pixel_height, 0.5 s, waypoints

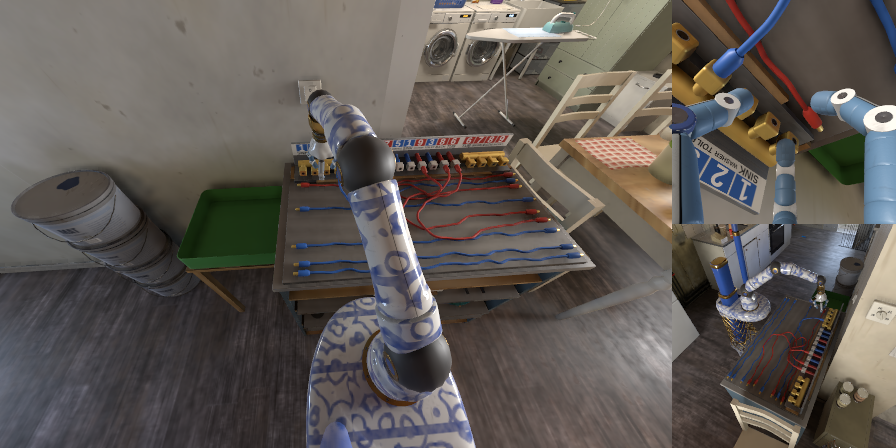R -46 533 652, -3 98 18, -90 5 -43, 52, tips 0 -37 146, 28 17 146, -27 17 146. Base. Head -4 53. Camera 652, 0 80 60, 100 0 0

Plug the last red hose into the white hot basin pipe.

R314170114494416489544t500481500i520510500m478510500 B500500500
